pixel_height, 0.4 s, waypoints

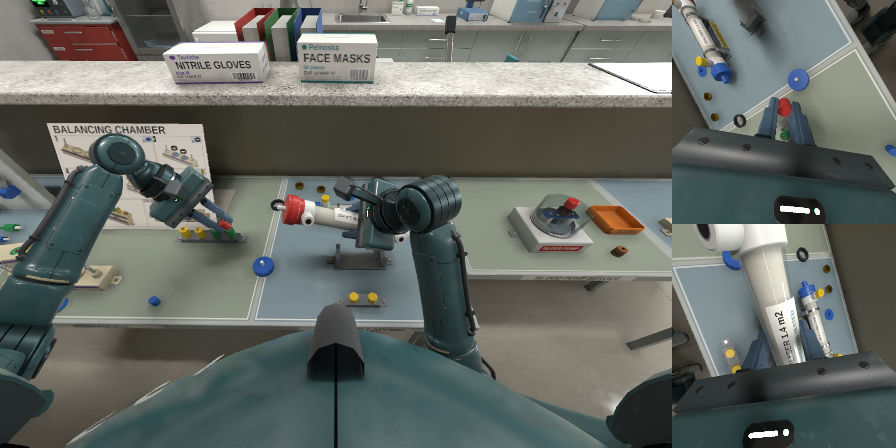R 29 367 334, -41 75 52, 12 -52 84, 39. L -251 400 365, 50 86 8, -64 43 -64, 17. Base. Head 0 48. Camera 573, 0 74 67, 100 0 0

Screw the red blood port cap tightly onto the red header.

R349222206500500500490 L224209243443429452496 B500500500 E499500
